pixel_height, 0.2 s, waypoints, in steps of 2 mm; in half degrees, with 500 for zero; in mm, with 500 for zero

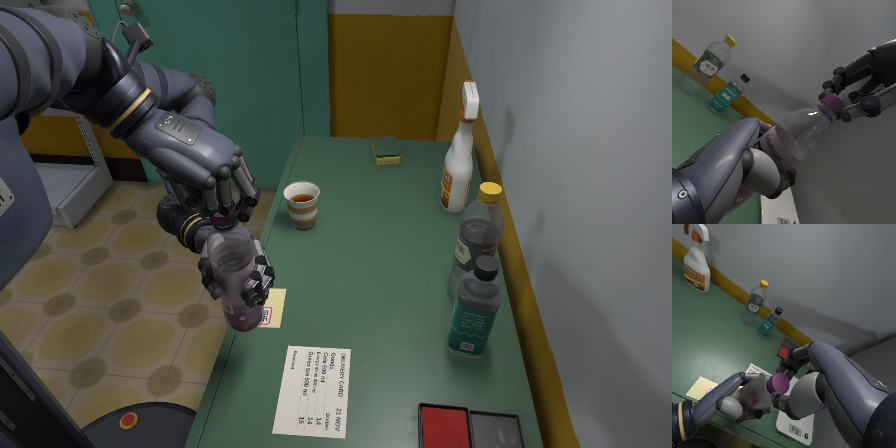R -145 333 425, 0 100 5, 99 1 -12, 24, tips 15 28 124, 24 68 125, 6 66 124, -10 40 64, -21 39 58. L -144 446 398, 10 1 -100, -99 6 -10, 24, tips 16 -28 122, 21 -70 124, 4 -63 123, -12 -66 121, -27 -76 109. Camera 1506, -1 65 76, 100 2 0

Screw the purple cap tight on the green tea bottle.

R219208587500542502484t504537483i497479493m499482493r500500497l501501497 L231288530500500500485t501478494i500514498m500500500r500499500l501503500
